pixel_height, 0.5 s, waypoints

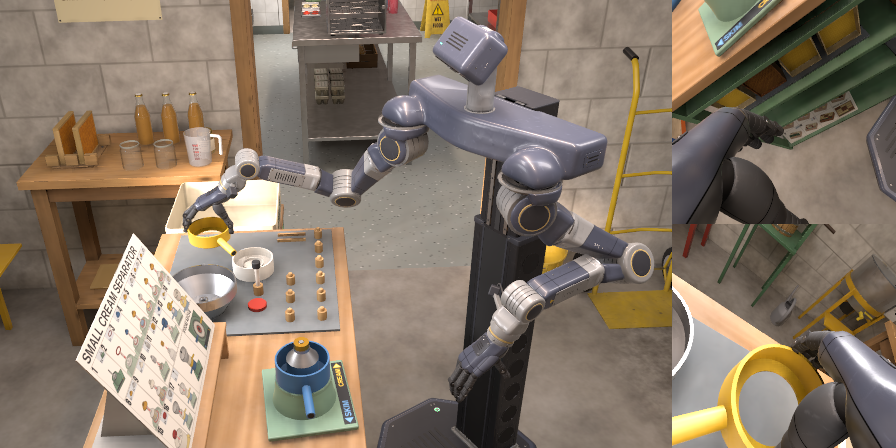R -384 948 1668, -6 100 1, -100 -6 2, 96, tips 16 -16 120, 21 113 120, 4 112 122, -13 109 120, -29 104 102. L 302 1043 1128, 23 97 6, 96 -23 15, 96, tips 15 12 123, 21 -106 124, 4 -106 125, -13 -107 121, -28 -104 102. Base. Camera 1093, -1 49 87, 100 2 0

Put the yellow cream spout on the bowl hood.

R224240182500431499500t498507501i499491503m501494501r500497501l500500500 L480381051r500500500 B500500500
